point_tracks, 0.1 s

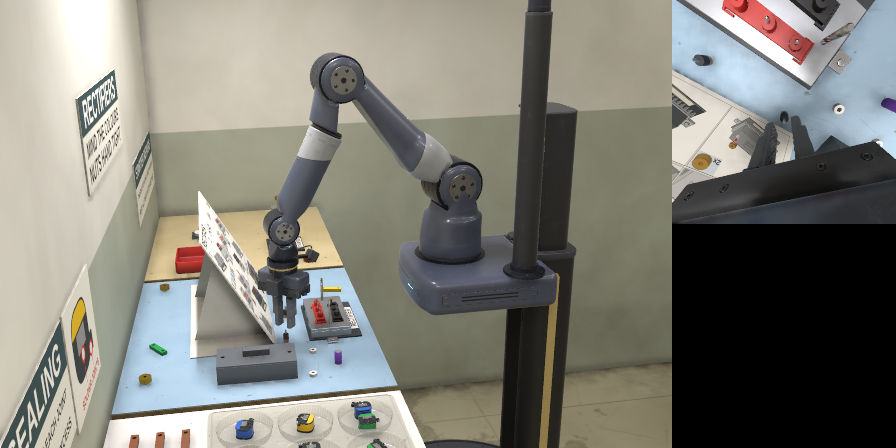R -114 218 1661, 2 95 31, 85 15 -50, 22. Base. Camera 771, -2 -95 -31
0: (282.2, 270.2, 1.624)
1: (276.8, 317.8, 1.671)
2: (291.8, 321.7, 1.650)
base: (0.000, 0.000, 0.000)

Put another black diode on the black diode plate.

0: (282.6, 273.3, 1.626)
1: (277.1, 320.8, 1.674)
2: (292.2, 324.8, 1.653)
